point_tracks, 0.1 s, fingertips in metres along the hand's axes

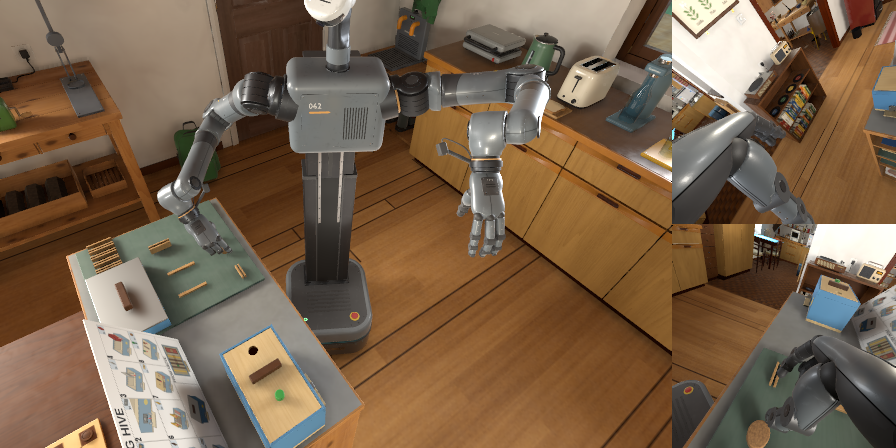R -367 70 1290, 24 49 84, 53 65 -54, 27, tips 17 17 124, 26 76 125, 6 44 75, -13 40 67. L 298 15 887, -4 69 73, -9 -73 68, 96, tips 17 13 122, 29 -106 123, 6 -107 125, -18 -107 121. Base. Camera 1088, 3 -69 -73
0: (202.7, 226.6, 1.190)
1: (219.3, 239.6, 1.303)
2: (224.7, 249.4, 1.278)
3 thumb: (0.017, 0.017, 0.124)
4 index: (0.026, 0.076, 0.125)
5 middle: (0.006, 0.044, 0.075)
6 ring: (-0.013, 0.040, 0.067)
10: (485.1, 189.5, 0.800)
11: (460.4, 211.4, 0.927)
12: (477.2, 249.8, 0.848)
13 thumb: (0.017, 0.013, 0.122)
14 index: (0.029, -0.106, 0.123)
15 middle: (0.006, -0.107, 0.125)
16 ring: (-0.018, -0.107, 0.121)
base: (0.000, 0.000, 0.000)

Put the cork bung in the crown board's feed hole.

0: (202.0, 222.6, 1.222)
1: (217.3, 235.5, 1.336)
2: (223.2, 244.9, 1.311)
3 thumb: (0.016, 0.016, 0.124)
10: (485.0, 189.5, 0.800)
11: (460.4, 211.4, 0.927)
12: (477.2, 249.8, 0.848)
